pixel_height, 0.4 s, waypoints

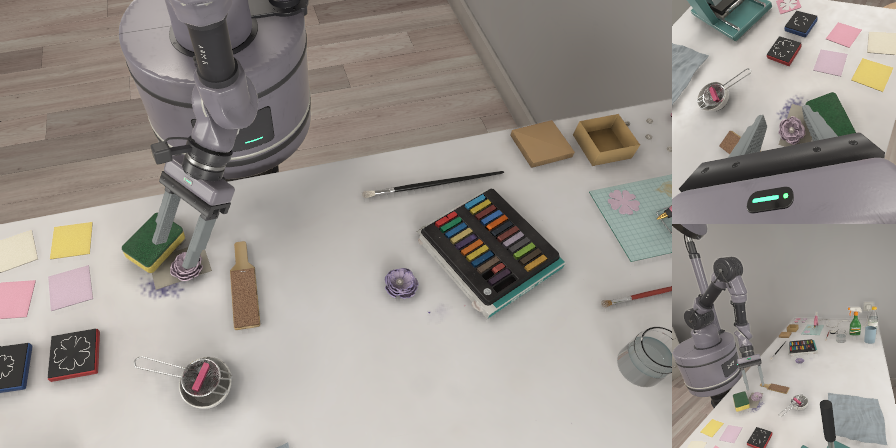R -270 800 487, -39 78 -49, -77 0 63, 62. Camera 887, -1 83 55, 100 1 0

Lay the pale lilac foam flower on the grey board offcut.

R171246105500500500500
